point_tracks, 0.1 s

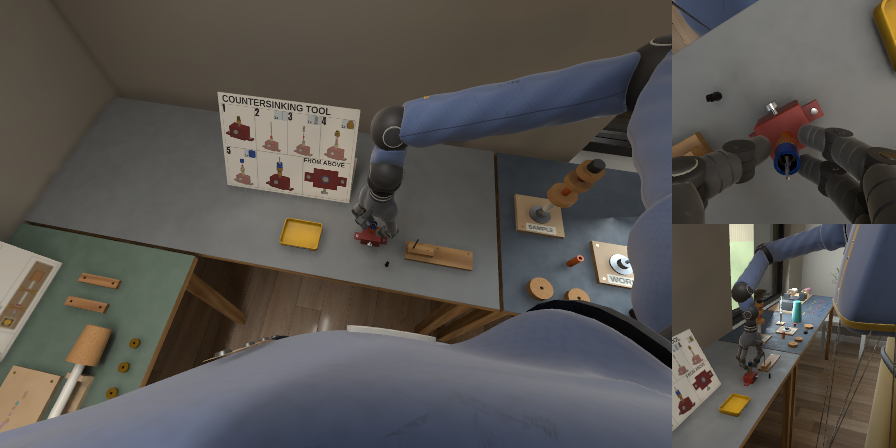R 110 7 926, 0 46 89, -72 -61 32, 22, tips 0 -23 177, 15 22 178, -15 22 178. Camera 915, 0 -46 -89
0: (377.7, 204.4, 0.819)
1: (378.6, 230.0, 0.919)
2: (367.4, 221.1, 0.933)
3: (0.000, -0.023, 0.177)
4: (0.015, 0.022, 0.178)
5: (-0.015, 0.022, 0.178)

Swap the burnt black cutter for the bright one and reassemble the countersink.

0: (377.7, 204.0, 0.820)
1: (379.9, 227.4, 0.923)
2: (365.9, 223.1, 0.930)
5: (-0.015, 0.022, 0.179)
